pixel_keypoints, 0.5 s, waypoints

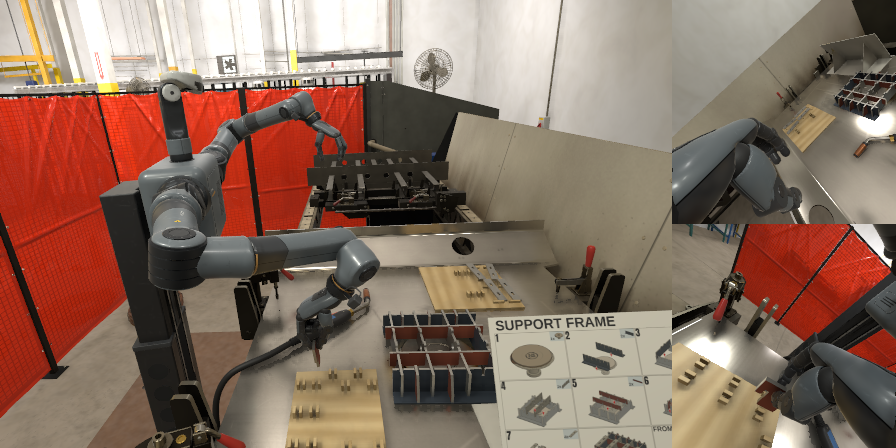R -45 271 854, 6 94 34, -99 2 14, 0, tips 22 41 122, 25 59 123, 6 44 74, -13 40 66. L -20 -249 1380, 5 94 33, -97 -2 23, 45, tips 17 -16 123, 26 -78 125, 6 -77 125, -15 -78 121. Base. Camera 714, -5 -94 -34

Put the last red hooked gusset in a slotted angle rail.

R508606488514676487507671498t501508497i500494498m500500500r500500500 L492349500t500500500i500499500m500500500r500500500 B500500500
